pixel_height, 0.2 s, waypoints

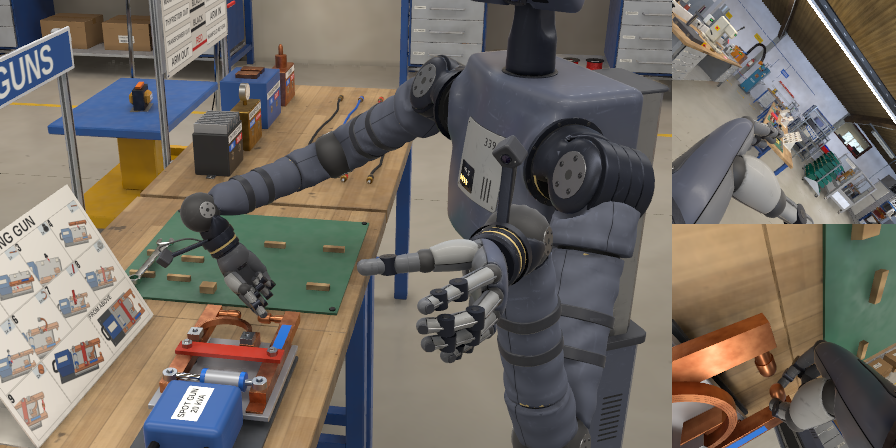R -140 829 1444, 58 48 -66, 12 74 66, 6, tips 16 33 124, 16 62 125, 7 45 63, -10 43 56, -22 42 51. L 52 371 690, -92 -4 -40, -40 11 91, 96, tips 15 12 123, 21 -106 124, 4 -106 125, -13 -107 122, -28 -104 102. Base. Camera 872, 0 41 91, 100 1 0

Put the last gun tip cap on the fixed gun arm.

R265313043500500500494t501509498i501490497m500500500r500500500l500500500 L398287501 B500500500
